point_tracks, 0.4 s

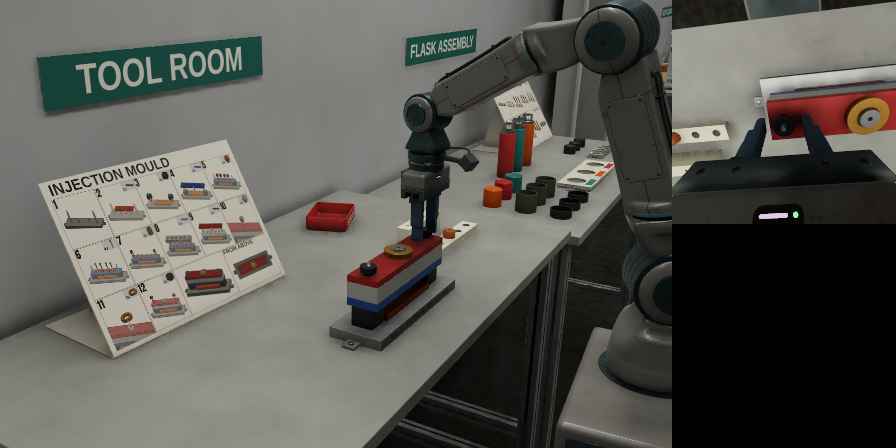R 167 12 1343, 1 95 32, -55 27 -79, 48. Base. Camera 566, 0 -95 -32
0: (425.4, 167.3, 1.305)
1: (431.2, 224.3, 1.370)
2: (415.1, 234.2, 1.316)
base: (0.000, 0.000, 0.000)

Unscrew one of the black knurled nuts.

0: (425.4, 167.1, 1.305)
1: (427.0, 226.1, 1.358)
2: (419.6, 231.8, 1.327)
